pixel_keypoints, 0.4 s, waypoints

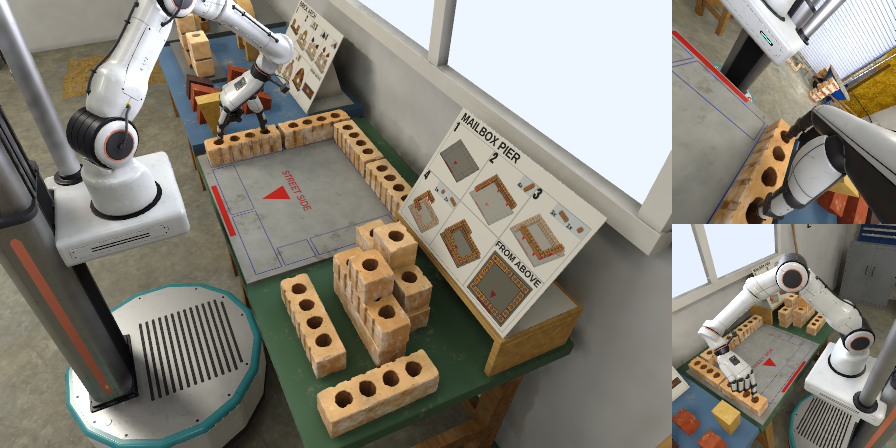R -308 -306 1612, -7 61 79, -91 28 -30, 86, tips 22 -7 177, 21 139 178, 9 62 105, -14 57 93, -31 56 84. Base. Camera 961, -1 -74 -67

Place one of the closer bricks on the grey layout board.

R410314469426353471399366468t500509500i500493500m500500500r500499501l501499501 B500500500
